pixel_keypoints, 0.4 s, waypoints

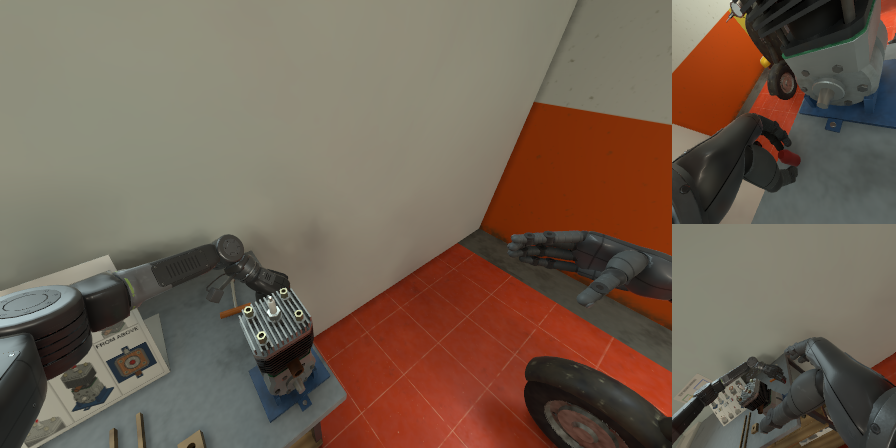R 303 60 363, -97 23 -1, -14 -55 82, 96, tips 15 -12 123, 21 106 124, 4 106 125, -13 107 122, -28 104 102. L -158 235 691, 0 80 60, -100 -4 7, 31, tips 15 -24 124, 24 -69 125, 6 -70 125, -10 -40 66, -21 -39 59. Base. Camera 639, 0 -79 -61

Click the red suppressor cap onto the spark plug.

R791533500748609500681525500t500500500m500500500r500500500 L434584500434626499448628501t500495500i500507500m500507500r500500500l500500500 B500500500
